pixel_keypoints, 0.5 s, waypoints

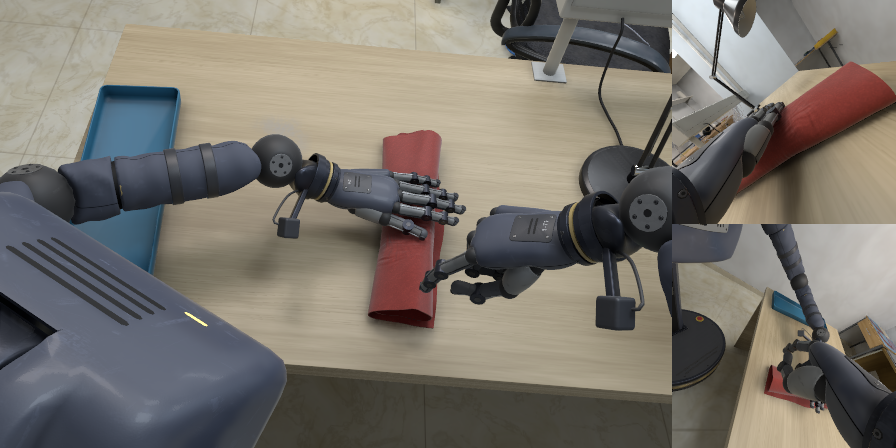R 162 78 735, -7 59 81, -93 -33 16, 0, tips 33 78 94, 29 110 121, 5 40 64, -10 38 58, -22 37 55. L 89 17 1023, 39 57 72, -92 19 36, 29, tips 56 -105 73, 27 -144 97, 5 -154 102, -18 -145 98, -40 -123 85. Camera 821, 7 -59 -81

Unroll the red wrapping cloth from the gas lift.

R678511500t500500501i500501500m500500500r500500500l500500500 L475436498491513499524504498t500501502i500501501m500500500r499500500l500501501
